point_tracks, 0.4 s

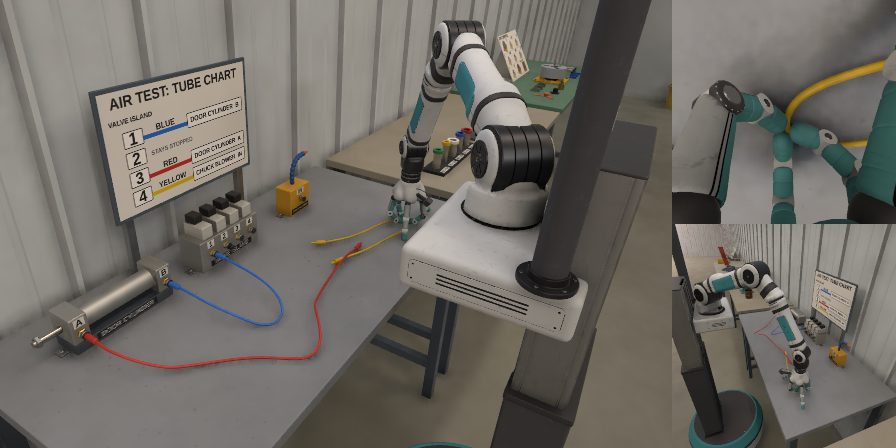R 220 -4 1606, -3 87 49, -88 -25 40, 7, tips 0 -10 131, 108 -35 133, 8 10 132, -8 9 132, -107 -35 134. Base. Camera 771, 3 -87 -49
0: (408.6, 187.1, 1.547)
1: (408.9, 222.7, 1.600)
2: (400.9, 220.6, 1.611)
3: (0.000, -0.010, 0.131)
4: (0.108, -0.035, 0.133)
5: (0.008, 0.010, 0.132)
6: (-0.008, 0.009, 0.132)
7: (-0.107, -0.035, 0.134)
base: (0.000, 0.000, 0.000)

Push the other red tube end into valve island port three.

0: (408.7, 185.5, 1.545)
1: (408.0, 220.9, 1.599)
2: (402.0, 219.4, 1.607)
3: (0.000, 0.007, 0.116)
4: (0.101, -0.032, 0.139)
5: (-0.002, -0.002, 0.119)
6: (0.004, -0.006, 0.117)
7: (-0.101, -0.033, 0.140)
